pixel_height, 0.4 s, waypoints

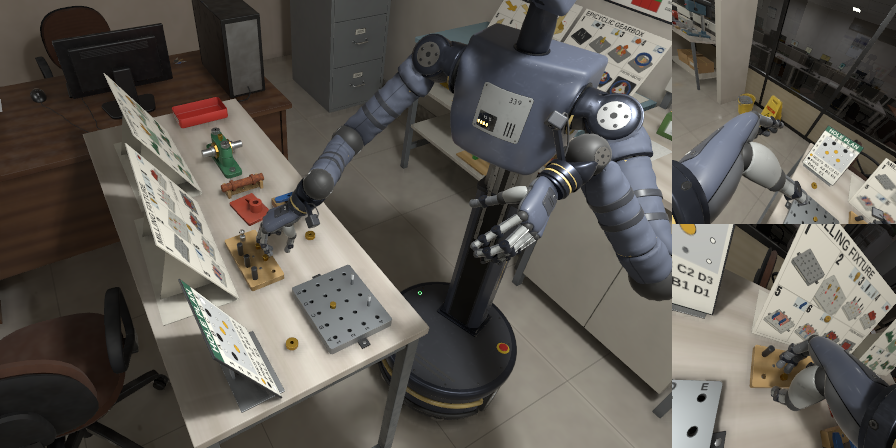R -122 896 871, 1 100 0, -100 1 -8, 28, tips 15 26 125, 24 69 126, 6 68 125, -10 40 66, -22 39 59. L 261 558 612, -82 56 13, 16 1 99, 96, tips 15 12 123, 21 -106 124, 4 -106 125, -13 -107 122, -28 -104 102. Camera 995, 2 68 73, 100 -3 0

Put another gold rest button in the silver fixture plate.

R264248060500537500501t500500500i500499500m500500500r500500500l500500500 L477223436
